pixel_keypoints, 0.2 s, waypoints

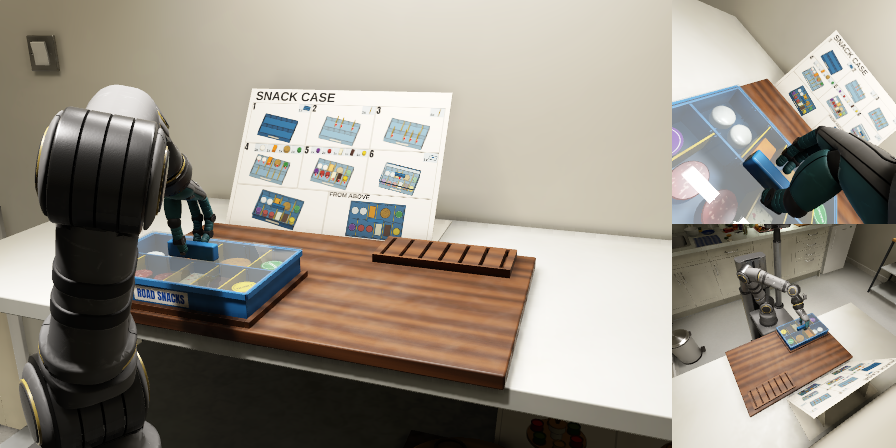R -215 27 949, 3 95 31, 35 -31 89, 29, tips 12 18 104, 16 61 105, 3 60 105. Base. Camera 406, -2 -95 -31

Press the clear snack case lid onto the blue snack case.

R348363480346493478366478483t500499500i501500500m500499500
